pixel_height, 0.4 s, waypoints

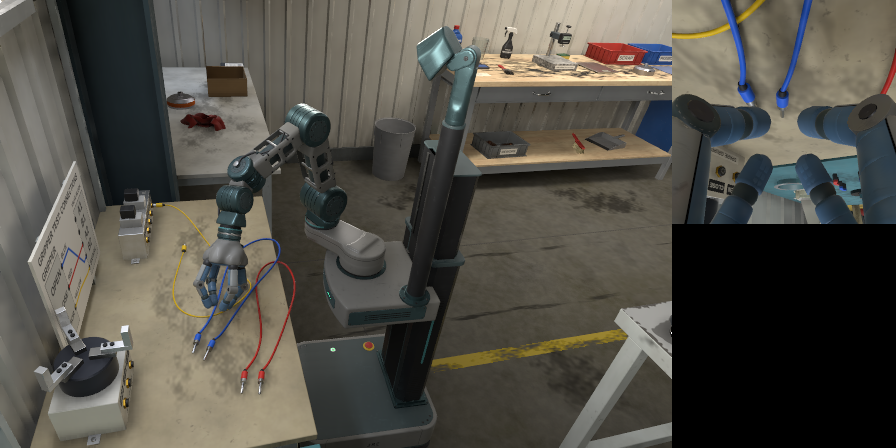R -233 831 847, -9 82 -57, 60 -41 -68, 34, tips 0 -27 157, 27 0 157, 0 26 157, -26 0 157. Base. Camera 928, 4 56 83, 100 -7 0

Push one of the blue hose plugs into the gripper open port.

R210329053485500503500t500500500i500500500m500500500r500500500 B500500500
